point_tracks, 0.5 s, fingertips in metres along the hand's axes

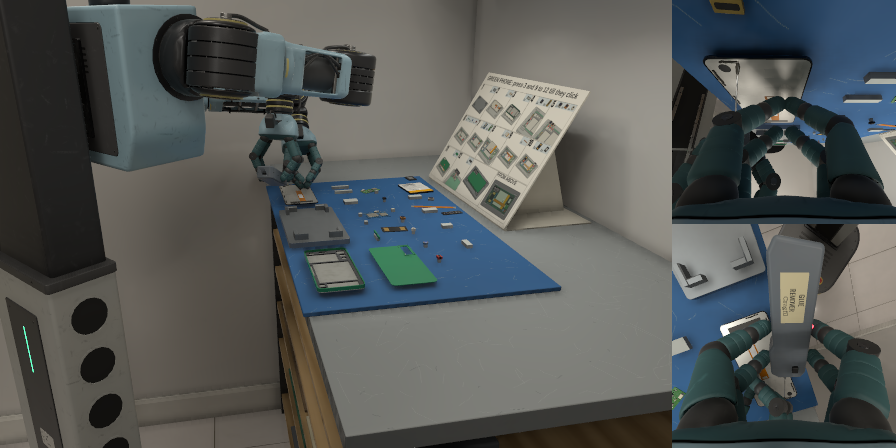R -130 -107 1290, -4 99 9, -99 -5 12, 32, tips 19 -19 130, 19 29 131, -19 32 133, -19 -21 131. L -75 -101 1363, 14 93 -34, 98 -8 17, 0, tips 18 7 130, 19 -6 129, -19 -8 131, -19 9 131. Base. Camera 401, -1 -94 -33
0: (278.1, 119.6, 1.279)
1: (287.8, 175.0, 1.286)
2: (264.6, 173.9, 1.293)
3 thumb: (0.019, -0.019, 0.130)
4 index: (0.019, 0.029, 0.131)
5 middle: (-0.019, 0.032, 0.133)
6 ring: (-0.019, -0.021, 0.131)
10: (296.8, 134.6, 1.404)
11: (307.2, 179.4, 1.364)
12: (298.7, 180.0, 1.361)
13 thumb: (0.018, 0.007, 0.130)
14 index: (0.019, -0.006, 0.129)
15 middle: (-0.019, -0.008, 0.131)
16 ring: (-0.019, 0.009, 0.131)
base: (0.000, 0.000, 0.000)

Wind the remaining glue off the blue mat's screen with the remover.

0: (277.1, 119.7, 1.279)
1: (283.3, 175.0, 1.287)
2: (267.0, 174.2, 1.292)
3 thumb: (0.019, -0.006, 0.126)
4 index: (0.019, 0.011, 0.127)
5 middle: (-0.019, 0.023, 0.131)
6 ring: (-0.019, -0.013, 0.129)
10: (296.8, 136.3, 1.404)
11: (307.4, 181.1, 1.365)
12: (298.2, 181.7, 1.361)
13 thumb: (0.018, 0.009, 0.131)
14 index: (0.019, -0.009, 0.131)
